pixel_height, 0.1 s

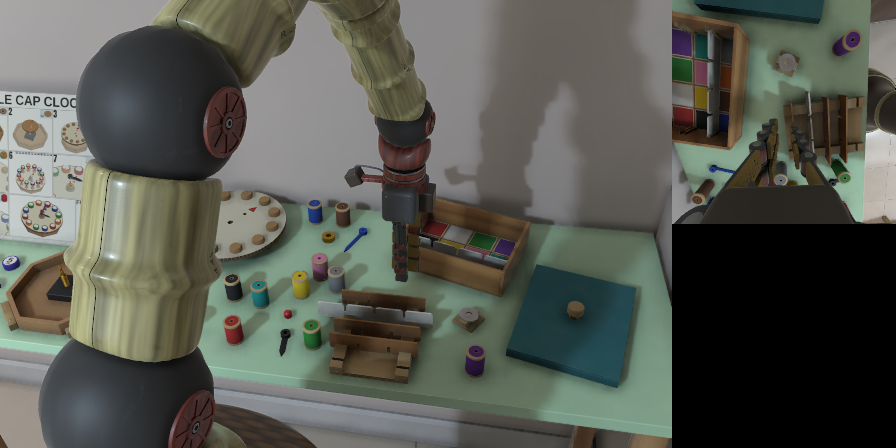R 73 750 859, 0 100 0, -29 0 -96, 18. Base. Camera 843, -3 61 79, 100 5 0

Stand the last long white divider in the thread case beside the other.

R386280089500493500500 B500500500
